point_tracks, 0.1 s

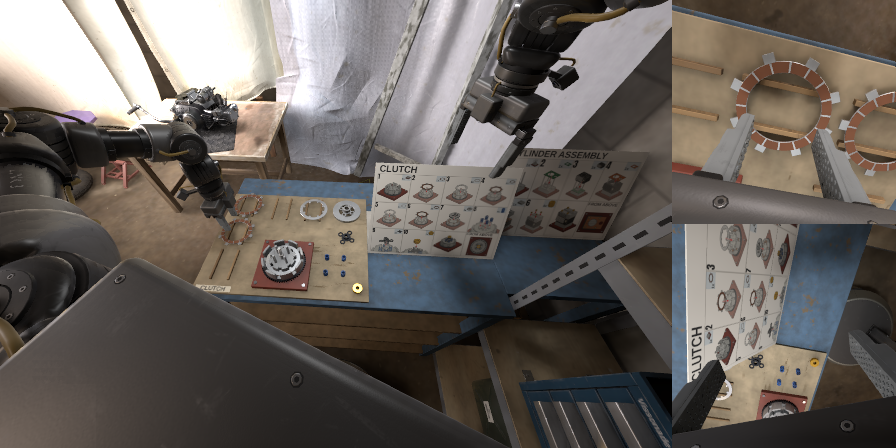R 280 -143 453, 0 62 79, 36 74 -58, 110. L -357 -14 754, 0 62 78, 6 -78 62, 52. Base. Head 24 52. Camera 671, 0 -62 -79
0: (510.0, 87.8, 0.359)
1: (452.4, 136.0, 0.491)
2: (498.3, 171.9, 0.416)
10: (213.9, 193.1, 0.660)
11: (232.8, 210.9, 0.777)
12: (225.2, 227.5, 0.732)
base: (0.000, 0.000, 0.000)
head: (0.418, 0.907)

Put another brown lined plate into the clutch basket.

0: (510.2, 87.8, 0.359)
1: (452.5, 136.0, 0.491)
2: (498.5, 172.0, 0.416)
10: (214.6, 194.6, 0.664)
11: (233.2, 211.9, 0.781)
12: (225.7, 228.6, 0.736)
